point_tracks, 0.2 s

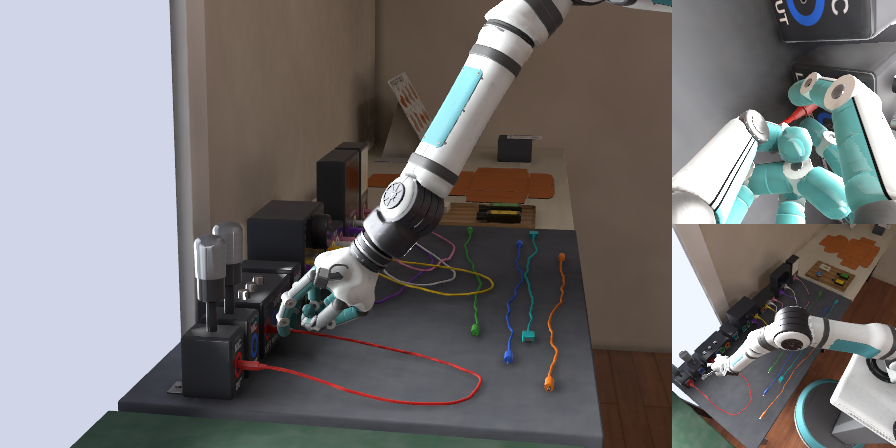R -53 157 1529, -63 72 28, -6 -41 91, 25, tips 0 17 121, 22 -11 147, 10 21 149, 16 -13 99, 23 8 77. Base. Camera 519, 0 -98 -21
0: (351.1, 272.5, 1.495)
1: (298.9, 338.6, 1.509)
2: (298.2, 323.3, 1.549)
3: (0.000, 0.017, 0.121)
4: (0.022, -0.011, 0.147)
5: (0.010, 0.021, 0.149)
6: (0.016, -0.013, 0.099)
7: (0.023, 0.008, 0.077)
base: (0.000, 0.000, 0.000)

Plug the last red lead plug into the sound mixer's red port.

0: (351.7, 272.6, 1.496)
1: (299.7, 340.2, 1.506)
2: (298.8, 322.3, 1.553)
3: (0.000, 0.028, 0.100)
4: (0.021, -0.007, 0.147)
5: (0.013, 0.018, 0.147)
6: (0.012, -0.017, 0.094)
7: (0.020, 0.007, 0.094)
